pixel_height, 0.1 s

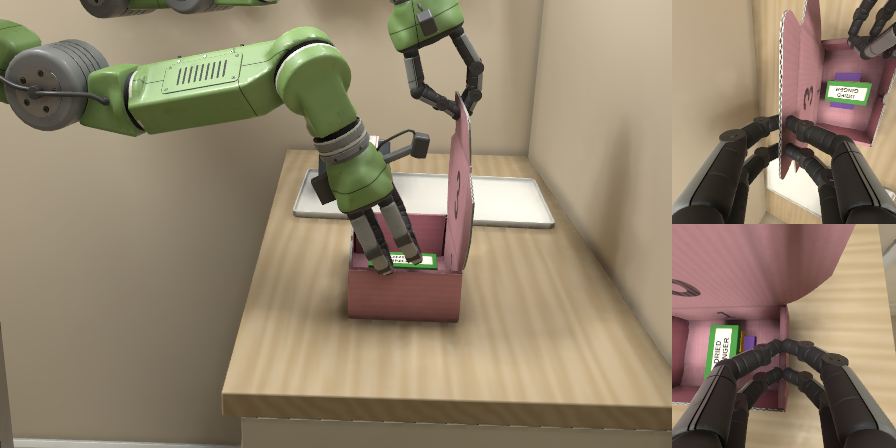R 86 398 1001, 45 89 8, 0 9 -100, 0, tips 18 -8 146, 18 5 146, -18 5 145, -18 -9 146. L 163 239 1134, 44 90 -2, -90 44 4, 0, tips 18 7 145, 18 -6 147, -18 -6 146, -18 8 146. Base. Camera 481, 1 34 94, 100 -3 0

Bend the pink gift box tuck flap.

R396266071500500501500t500503500i500497498m500497500r500506498 L449108236499500479500t500481489i500532479m500528482r500469482 B500500500
